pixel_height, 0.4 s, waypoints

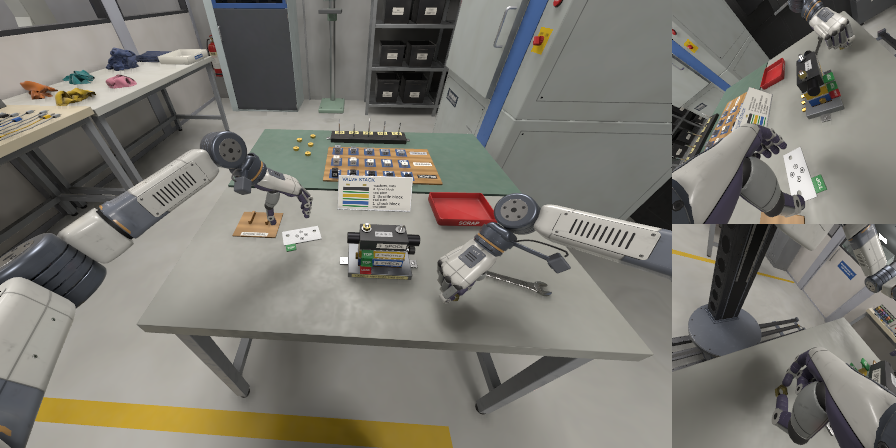R 268 512 307, 0 100 -1, -89 0 -45, 5, tips 17 32 107, 19 60 108, 7 45 64, -10 43 57, -22 42 51. L -119 424 484, 0 100 0, -93 0 -37, 70, tips 15 -4 125, 21 -90 126, 4 -90 125, -12 -90 122, -27 -91 109. Base. Head -2 43. Camera 534, 0 68 73, 100 0 0

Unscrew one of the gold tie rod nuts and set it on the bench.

R450300005500500500495t500503498i501496498m500500500r500500500l500500500 L289215110t500500500i500500500m500500500r500500500l500499500 B500500500
